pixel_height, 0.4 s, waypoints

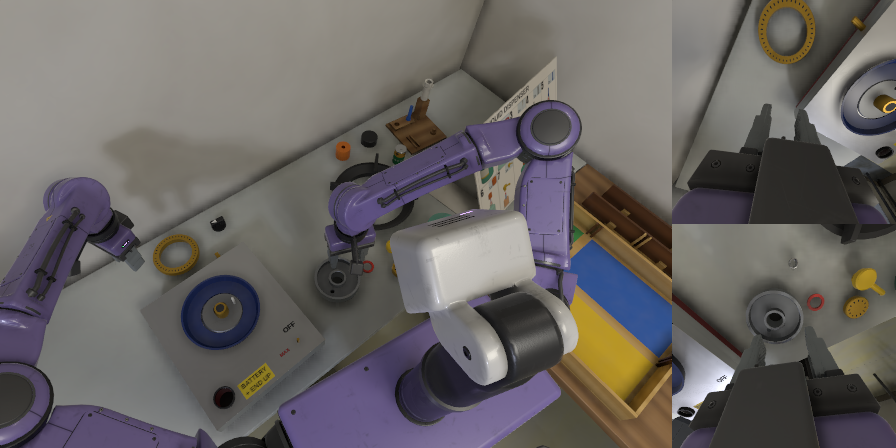R 63 825 407, 1 100 0, 96 -1 28, 55. L -392 778 371, 1 100 0, 89 -1 -46, 34. Base. Camera 950, 4 86 51, 100 -5 0

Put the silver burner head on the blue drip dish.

R337271067500504501500 L127257171500500501500
